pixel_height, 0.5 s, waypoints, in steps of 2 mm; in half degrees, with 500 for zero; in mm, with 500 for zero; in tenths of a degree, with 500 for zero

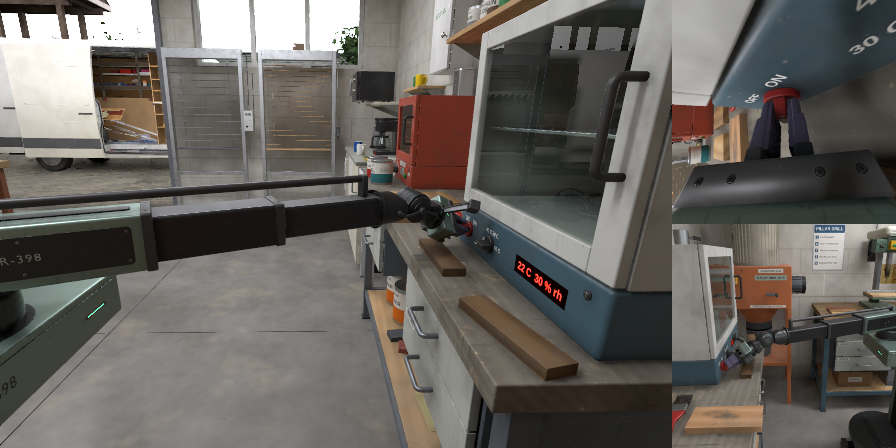R 317 270 905, 78 43 46, 3 71 -71, 12. Base. Camera 1227, 0 28 96, 100 -1 0

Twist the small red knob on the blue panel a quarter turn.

R458227478502499501514 B500500500
